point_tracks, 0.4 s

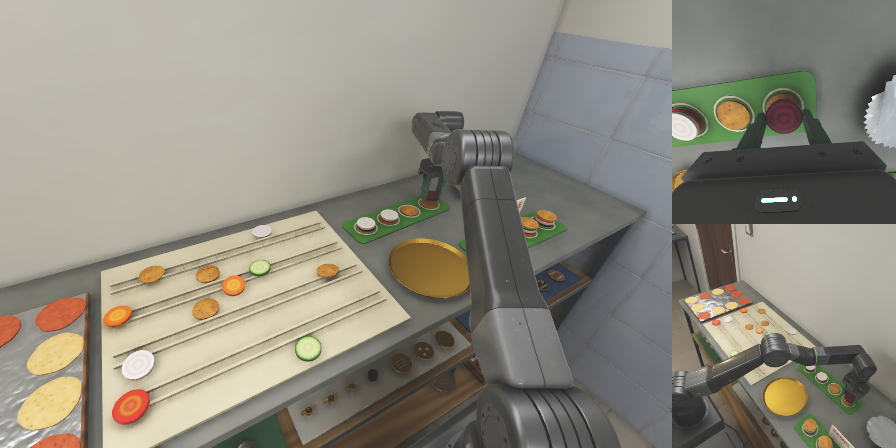R 308 -99 1076, -4 80 60, 87 -27 41, 52. Base. Camera 601, 3 -80 -60
0: (438.9, 158.0, 1.004)
1: (422.0, 194.8, 1.061)
2: (439.0, 189.6, 1.091)
base: (0.000, 0.000, 0.000)

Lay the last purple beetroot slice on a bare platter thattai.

0: (437.9, 162.9, 1.012)
1: (421.3, 199.2, 1.069)
2: (438.0, 194.0, 1.098)
